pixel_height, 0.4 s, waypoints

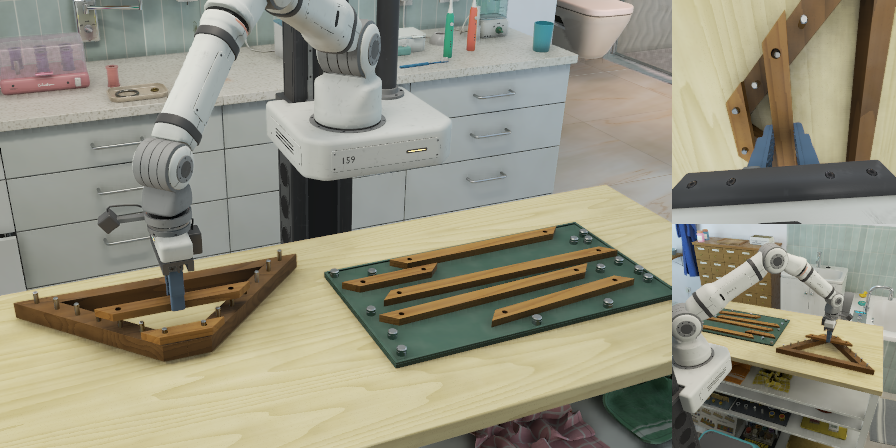R -246 679 1096, 0 100 0, -35 0 94, 23. Base. Camera 746, 0 45 89, 100 -1 0

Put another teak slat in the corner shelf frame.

R175297065500500500477
